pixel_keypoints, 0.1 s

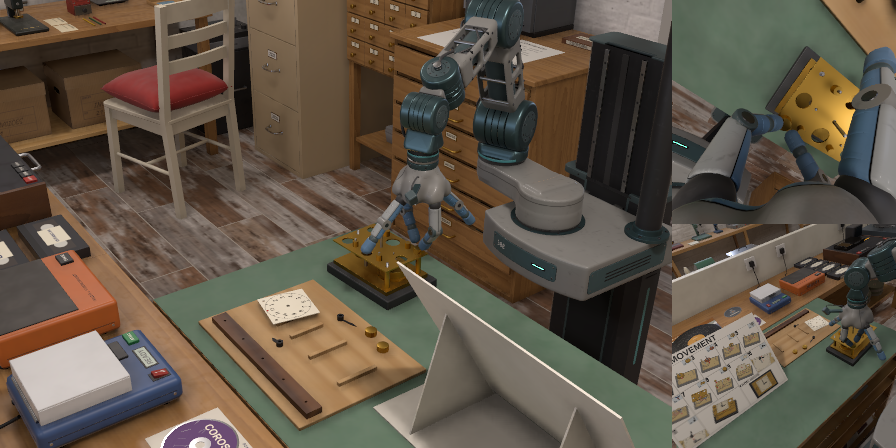R 165 29 1636, 1 88 47, -47 -41 78, 11, tips 0 -15 157, 120 0 142, 0 15 157, -120 0 141. Base. Camera 1725, -1 -88 -47

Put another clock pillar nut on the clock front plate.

R583433496586522495576510497t500499500i504500497m500501500r497500497 B500500500
